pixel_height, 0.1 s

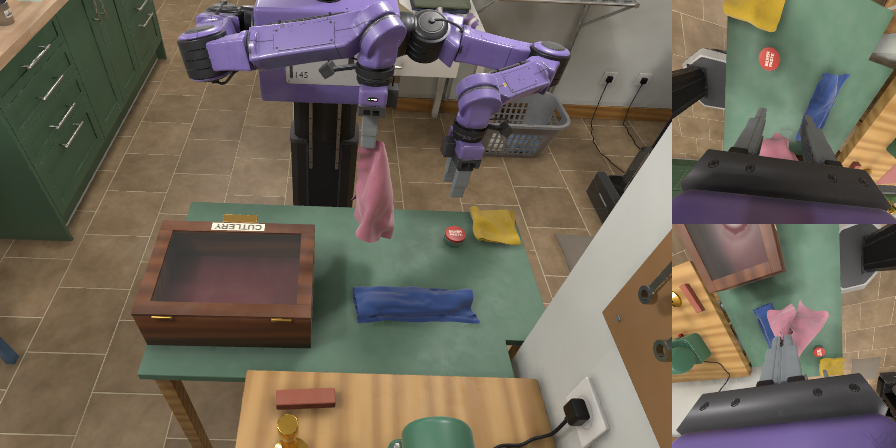R 86 569 753, 0 99 -14, 8 14 99, 3. L 291 703 781, -3 99 -12, 7 -12 -99, 49. Base. Camera 931, 3 73 68, 100 -4 0

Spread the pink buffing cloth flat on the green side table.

R369142362499517497501 L450189222490487508497 B500500500
